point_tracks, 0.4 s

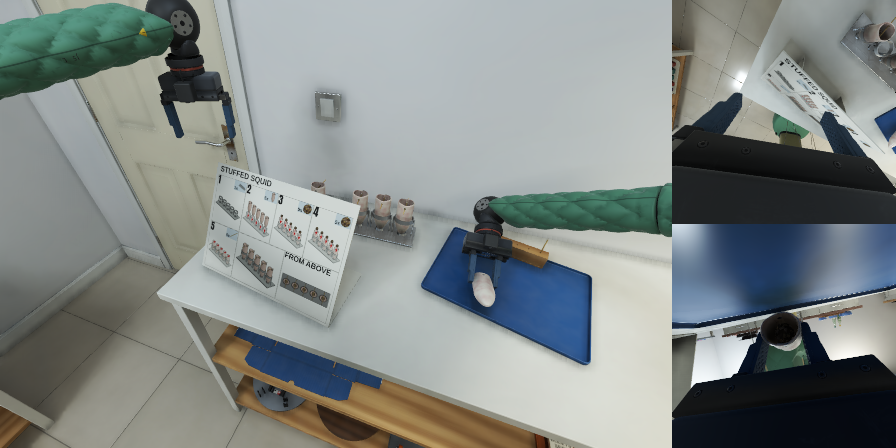R 372 144 749, -31 86 -41, 94 21 -26, 44. L -298 -211 673, 0 77 63, 100 0 0, 110. Base. Camera 638, 0 -77 -63
0: (486.4, 238.2, 0.798)
1: (468.2, 276.5, 0.757)
2: (495.3, 283.2, 0.741)
10: (187.9, 73.0, 0.598)
11: (232.8, 130.7, 0.673)
12: (175.9, 130.6, 0.673)
base: (0.000, 0.000, 0.000)

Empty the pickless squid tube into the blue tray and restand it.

0: (481.7, 237.9, 0.801)
1: (469.5, 278.8, 0.759)
2: (493.0, 282.0, 0.742)
10: (188.0, 73.0, 0.597)
11: (233.0, 130.6, 0.673)
12: (176.1, 130.6, 0.673)
